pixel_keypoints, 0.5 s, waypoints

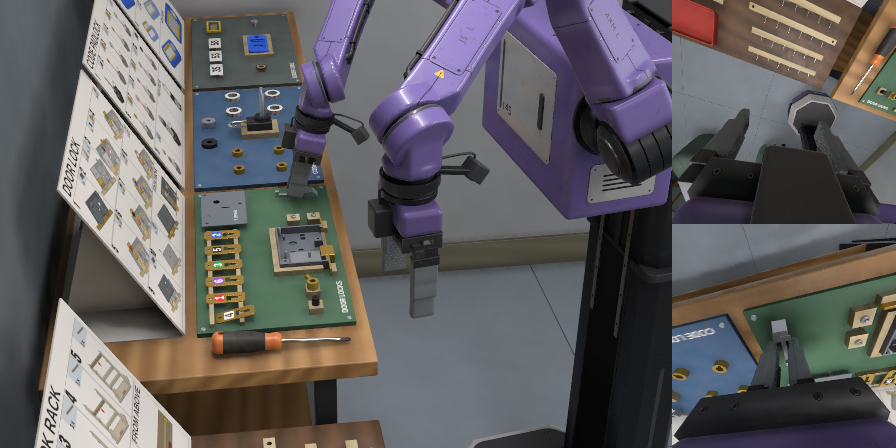R -72 -67 2013, -24 84 48, 7 51 -86, 16. L 86 70 1341, 1 86 51, -27 -49 83, 94. Base. Camera 993, -1 -86 -51

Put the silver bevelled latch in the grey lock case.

R475356500459440497460448504 L572456500 B500500500
